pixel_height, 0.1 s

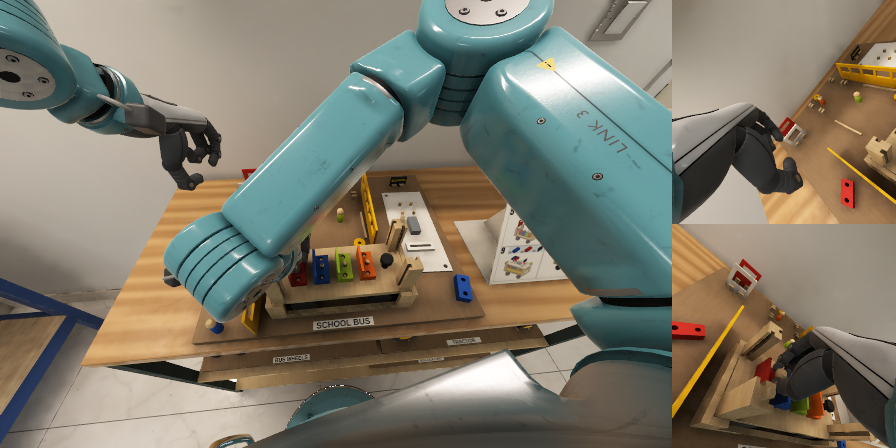R -70 353 210, 7 100 5, 20 -7 98, 7, tips 15 35 124, 23 58 125, 6 56 125. L -212 232 300, 0 100 -1, -14 -1 -99, 18, tips 17 -24 106, 17 -70 108, 6 -43 74. Base. Head -16 50. Camera 485, 0 77 64, 100 0 0

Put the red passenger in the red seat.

R296259133500500500498i500500500 L207174253t500500500i500500500m500500500 B500500500 E501500
